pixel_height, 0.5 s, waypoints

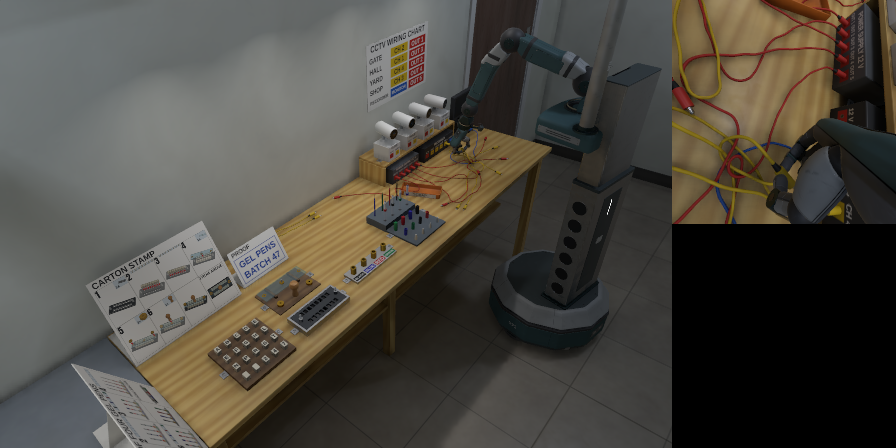R 554 1195 2177, 42 86 28, -86 48 -17, 1, tips 18 34 106, 19 55 108, 7 45 63. Base. Camera 1243, -4 59 81, 100 6 0

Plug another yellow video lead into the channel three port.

R452149032527427502499t501512493i504483488m500499500 B500500500
